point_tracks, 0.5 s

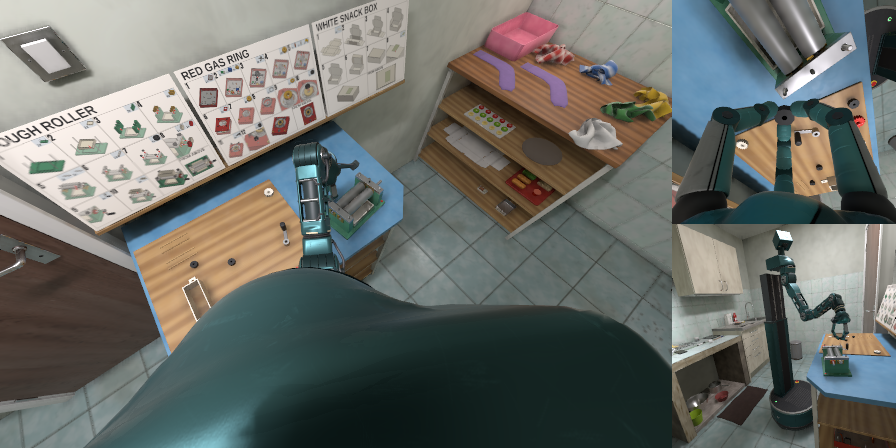R -37 -100 804, -1 47 88, -36 82 -44, 18, tips 0 -17 151, 15 9 152, -15 9 152. Base. Camera 812, 0 -47 -88
0: (322.3, 167.7, 0.698)
1: (326.0, 187.9, 0.812)
2: (321.5, 196.9, 0.795)
3: (0.000, -0.017, 0.151)
4: (0.015, 0.009, 0.152)
5: (-0.015, 0.009, 0.152)
base: (0.000, 0.000, 0.000)

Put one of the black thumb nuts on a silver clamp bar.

0: (327.3, 171.2, 0.711)
1: (329.5, 192.3, 0.822)
2: (326.8, 197.8, 0.811)
3: (0.000, -0.007, 0.146)
4: (0.000, 0.000, 0.143)
5: (0.000, 0.001, 0.144)
